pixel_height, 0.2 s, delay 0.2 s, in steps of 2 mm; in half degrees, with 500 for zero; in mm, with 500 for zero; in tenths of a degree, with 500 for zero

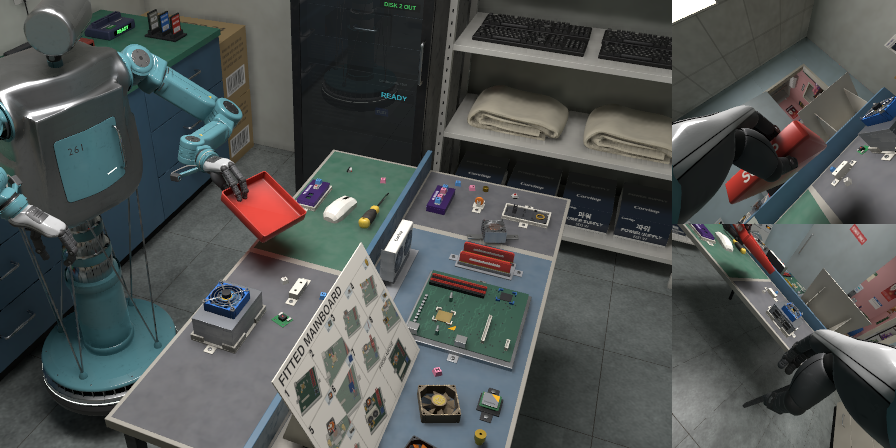R -622 975 1239, 0 100 1, 98 0 -19, 42, tips 15 18 124, 21 75 125, 4 75 125. L -239 976 1494, 55 64 -53, -46 77 45, 0, tips 15 -36 123, 21 -52 125, 4 -51 124. Base. Camera 1987, 1 58 82, 100 -1 0

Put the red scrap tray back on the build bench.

R056256506500500500501t500500500i500500500 L239204489493490490499t501478491i499509497m501509495 B500500500
